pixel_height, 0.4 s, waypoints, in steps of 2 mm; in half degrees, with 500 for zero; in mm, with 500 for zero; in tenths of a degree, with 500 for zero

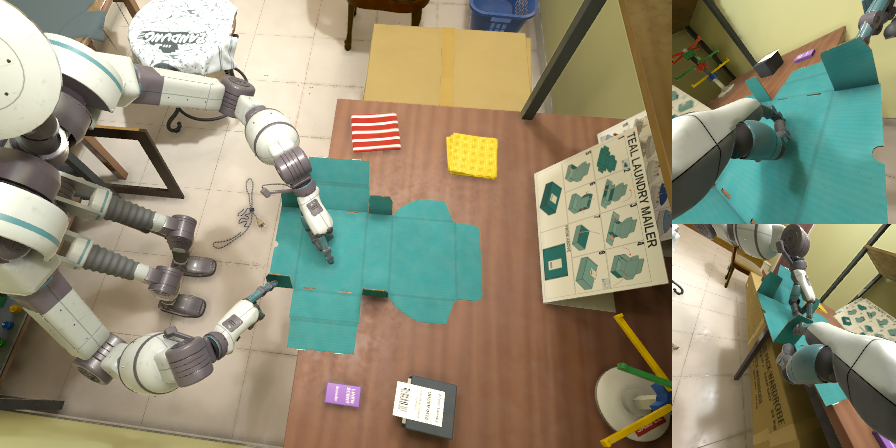R -265 1096 220, 10 99 11, 64 -15 76, 0, tips 44 96 117, 36 171 126, 8 50 80. L -85 1117 469, 6 99 -10, -59 12 80, 0, tips 44 -96 117, 40 -136 150, 8 -50 80. Base. Camera 1881, -3 91 42, 100 3 0

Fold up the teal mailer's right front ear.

R257297386484499515500t501500501i501501500m500500500 L320239377505500503500t500500500i500504502m500500500 B500500500
